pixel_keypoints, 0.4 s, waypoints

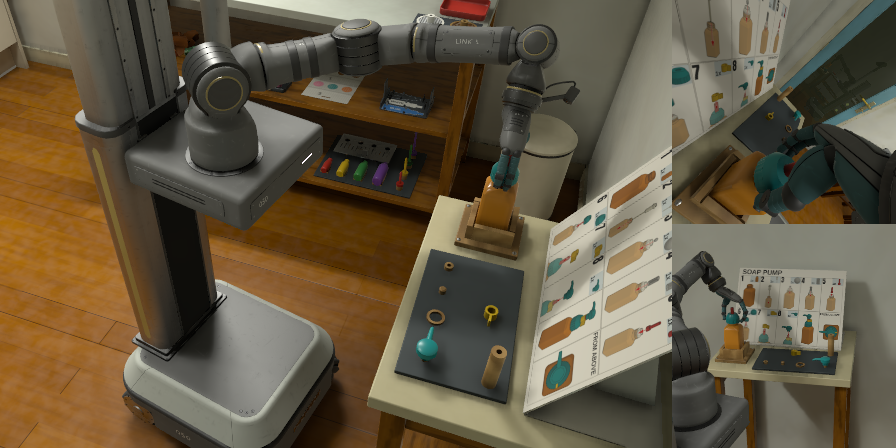R 296 -87 1089, -5 71 71, -39 64 -66, 53, tips 14 3 104, 21 69 105, 6 69 105. Base. Camera 812, 3 -74 -68

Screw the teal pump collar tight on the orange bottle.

R687335502653404498684442500t499502500i499504500m500504500 B500500500
